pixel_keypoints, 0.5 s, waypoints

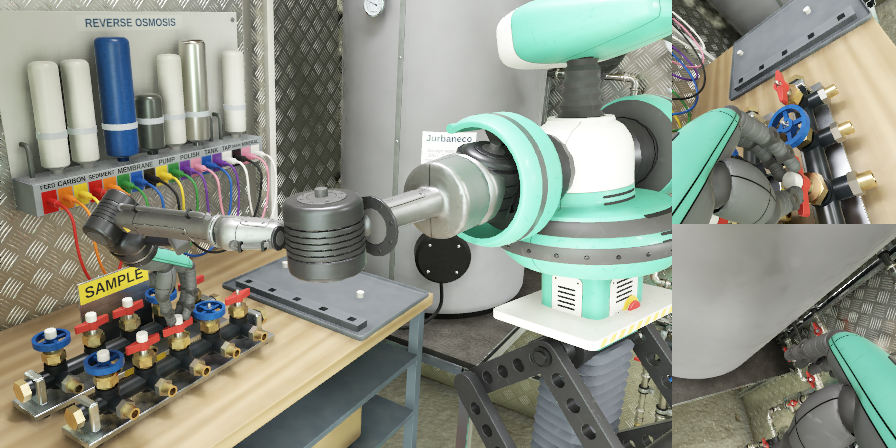R 551 -259 1384, -1 95 31, -13 -31 94, 96, tips 15 -12 123, 21 106 124, 4 106 125, -13 107 122, -28 104 102. L -259 147 1018, -1 94 33, -41 30 -86, 10, tips 15 -33 125, 24 -58 126, 6 -58 125, -10 -41 62, -22 -40 56. Base. Camera 597, 1 -95 -32

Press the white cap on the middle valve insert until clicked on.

R753241500 L336526498337632503345625494t500495499i499503499m500502499r500500499l500500500 B500500500
